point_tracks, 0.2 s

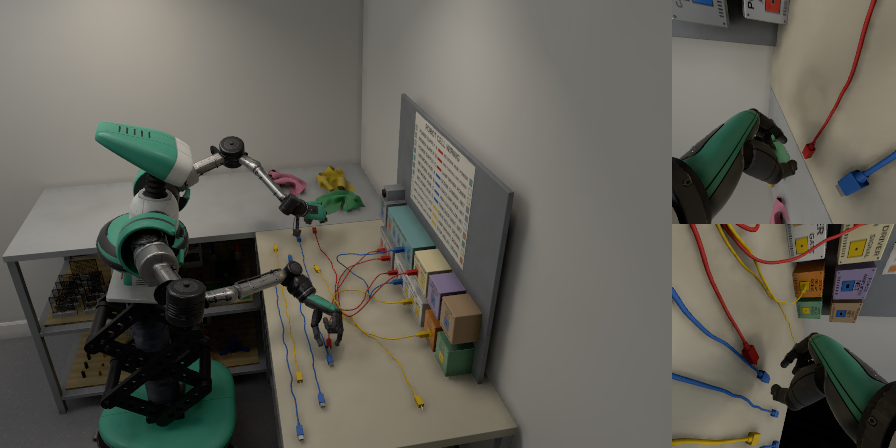R -20 332 1553, 4 96 -27, 100 -3 5, 18, tips 15 24 124, 15 70 126, 6 44 74, -10 40 66, -21 39 59. L -81 -8 2165, -10 28 95, -99 8 -12, 17, tips 15 -25 125, 15 -70 125, 6 -43 74, -10 -40 66, -22 -39 59. Base. Camera 1091, -1 -88 -48
0: (326.3, 298.1, 1.586)
1: (321.3, 340.9, 1.552)
2: (334.7, 340.3, 1.554)
3: (0.015, 0.024, 0.124)
4: (0.015, 0.070, 0.126)
5: (0.006, 0.044, 0.074)
6: (-0.010, 0.040, 0.066)
7: (-0.021, 0.039, 0.059)
10: (316.5, 211.6, 2.050)
11: (309.8, 221.3, 2.163)
12: (319.1, 220.6, 2.167)
13: (0.015, -0.025, 0.125)
14: (0.015, -0.070, 0.125)
15: (0.006, -0.043, 0.074)
16: (-0.010, -0.040, 0.066)
17: (-0.022, -0.039, 0.059)
base: (0.000, 0.000, 0.000)

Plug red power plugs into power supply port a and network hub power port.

0: (325.7, 294.9, 1.622)
1: (321.0, 336.6, 1.588)
2: (334.0, 336.0, 1.590)
4: (0.015, 0.070, 0.125)
5: (0.006, 0.043, 0.074)
6: (-0.010, 0.040, 0.065)
10: (316.7, 214.4, 2.059)
11: (309.8, 223.9, 2.171)
12: (319.0, 223.1, 2.175)
15: (0.006, -0.043, 0.073)
17: (-0.021, -0.039, 0.059)
